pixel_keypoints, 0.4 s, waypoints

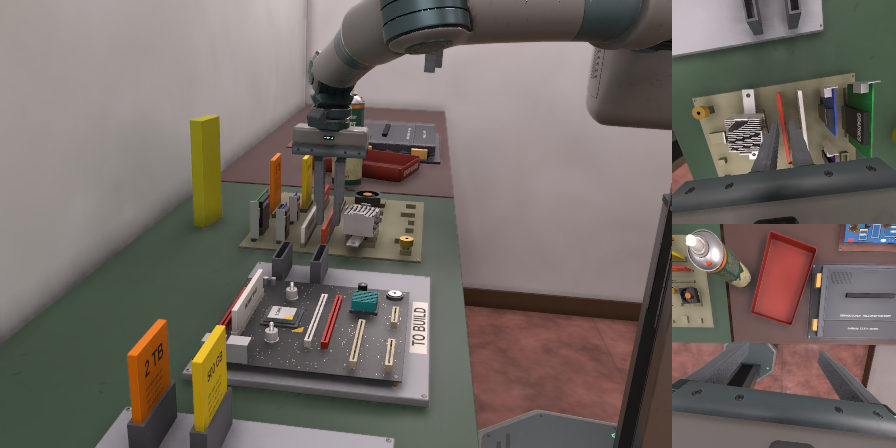R 242 -394 1592, -3 94 33, 27 -31 91, 128. L -14 -12 1170, -3 95 32, -99 -8 13, 18. Base. Camera 411, 3 -94 -33

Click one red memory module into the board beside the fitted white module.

R600186500592266500600259500 L494393500486489499497489501 B500500500
